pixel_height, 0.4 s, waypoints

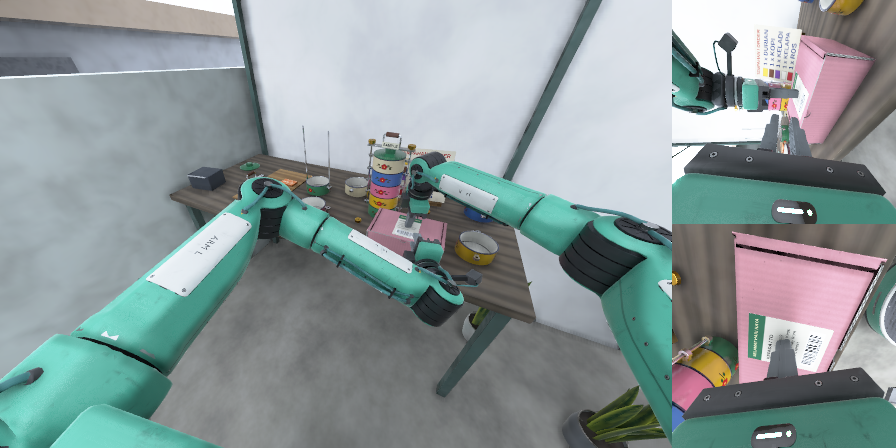R 239 440 596, -1 99 15, -9 15 -99, 0. L 213 394 454, 14 16 98, -11 98 -14, 16. Base. Camera 537, 0 60 80, 100 0 0

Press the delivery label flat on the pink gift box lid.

R407223108499500500501 L415240143 B500500500
